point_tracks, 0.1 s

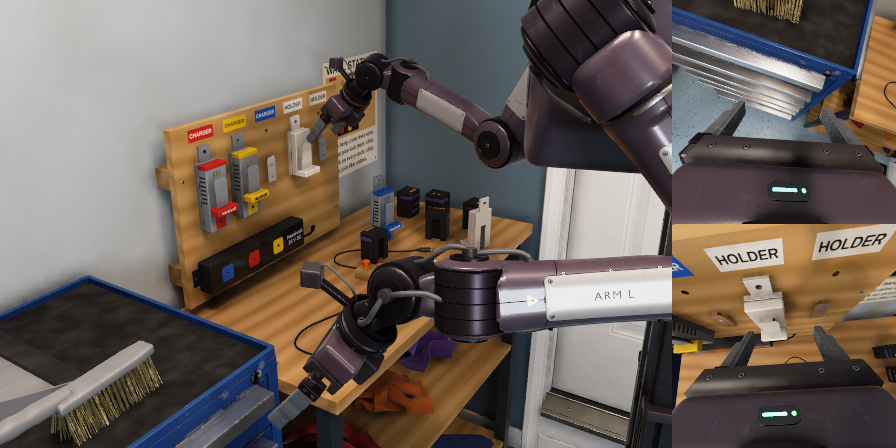R -27 -215 1589, -52 55 65, 60 -31 74, 85. L -45 204 837, -58 64 51, 34 -37 86, 110. Base. Camera 719, -3 -93 -37
0: (350.7, 98.1, 1.510)
1: (309.7, 136.9, 1.550)
2: (336.5, 127.5, 1.627)
10: (356.5, 333.0, 0.777)
11: (317.9, 357.7, 0.893)
12: (277.2, 418.6, 0.781)
base: (0.000, 0.000, 0.000)

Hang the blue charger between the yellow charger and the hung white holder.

0: (367.1, 106.7, 1.531)
1: (326.5, 144.8, 1.572)
2: (353.1, 135.4, 1.648)
10: (356.5, 332.5, 0.777)
11: (317.9, 357.2, 0.894)
12: (277.2, 418.0, 0.782)
